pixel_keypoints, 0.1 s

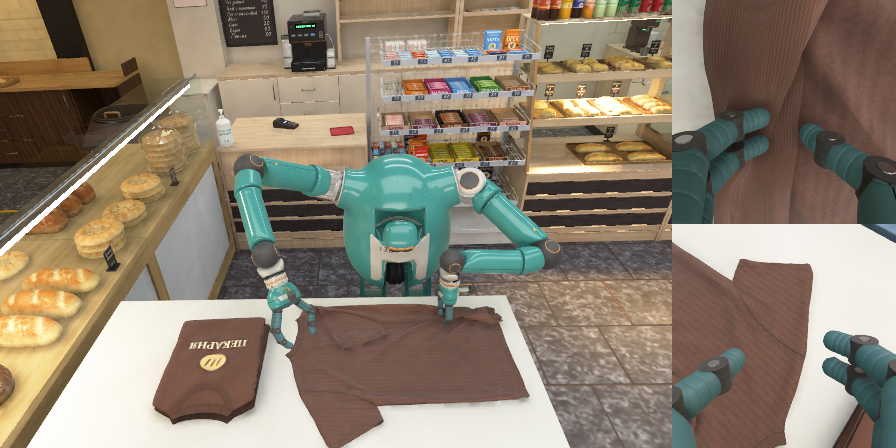R -96 298 1185, 38 92 3, -80 35 -49, 59, tips 0 -39 145, 12 38 146, -12 38 147. L 355 302 1446, 6 82 57, -4 57 -82, 23, tips 0 21 146, 12 -19 147, -12 -19 147. Base. Camera 1910, -5 -84 -54

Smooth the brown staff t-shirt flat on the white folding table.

R446604500476654501449677498t500499500i500500500m500500500 L611597498609644501607633495t500495500i500505500m500505500 B500500500
